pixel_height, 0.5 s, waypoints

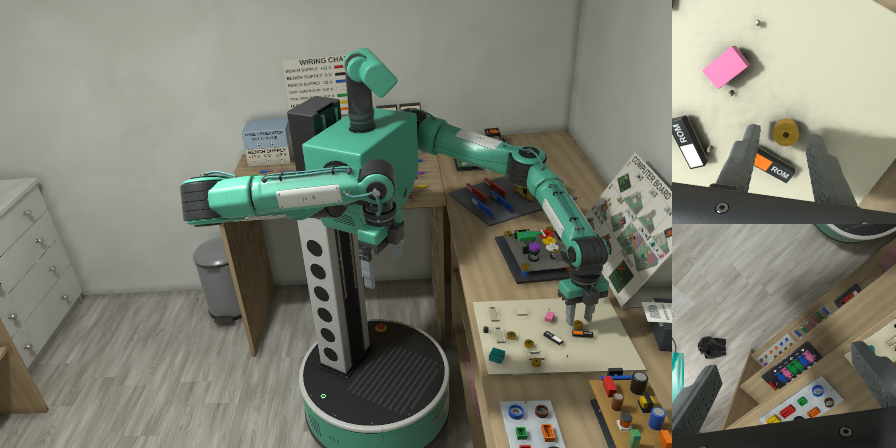R 25 726 1018, 0 100 0, 56 0 83, 110. L 523 1045 1160, 0 100 0, 98 0 19, 40. Base. Camera 1085, -6 51 86, 99 11 0

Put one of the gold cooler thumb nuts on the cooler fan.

R383266358 L577320029 B500500500
